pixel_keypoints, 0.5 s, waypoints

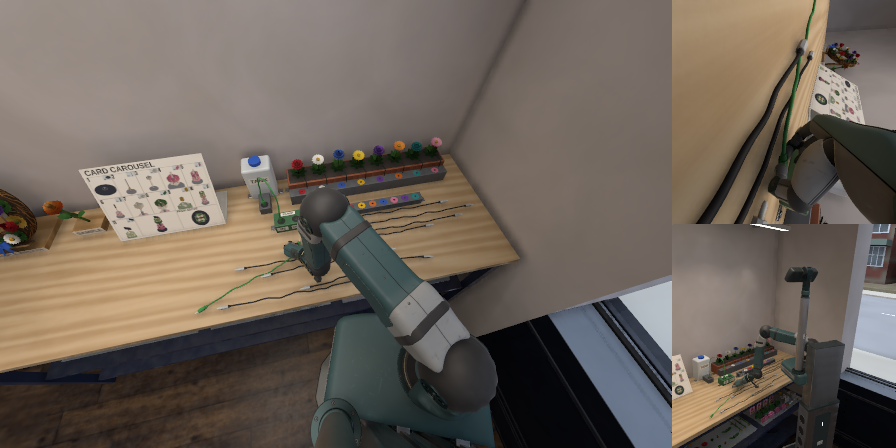R -154 84 1006, 8 -26 96, -99 -9 6, 3, tips 18 34 106, 19 59 107, 7 44 68. Base. Head 10 57. Camera 893, 0 -54 -84

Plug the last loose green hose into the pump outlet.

R453527445462516454459515453t500510496i501488494m500500496 B500500500
